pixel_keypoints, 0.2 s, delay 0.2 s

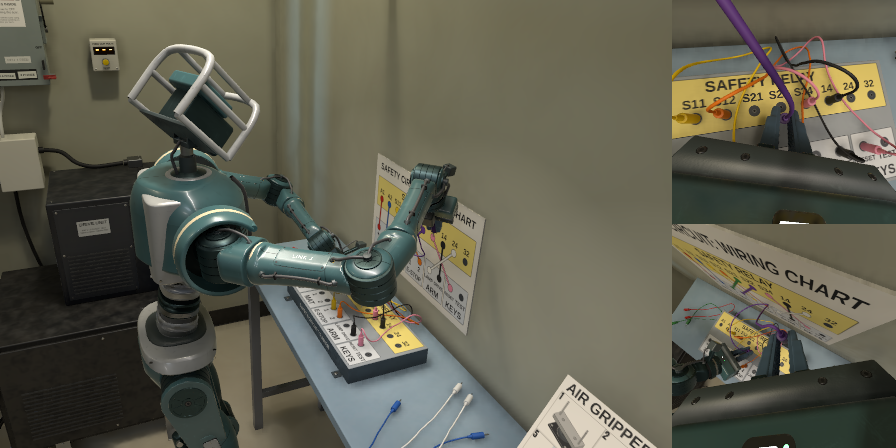R 240 4 1327, 22 48 85, 91 23 -36, 12. L 74 209 1542, 54 75 38, 6 42 -91, 12. Base. Camera 1774, 3 -91 -42

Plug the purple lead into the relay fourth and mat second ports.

R596519535592555528600557532 L508562502531611505530605498 B500500500
